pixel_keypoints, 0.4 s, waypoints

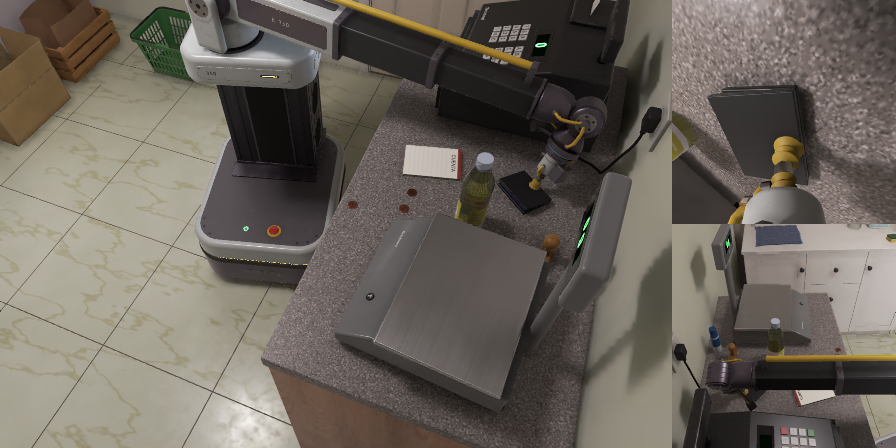R 428 -76 1155, -33 69 65, 81 -14 56, 0. Camera 918, -4 -58 -81

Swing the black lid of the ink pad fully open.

R724387500688452501693450501
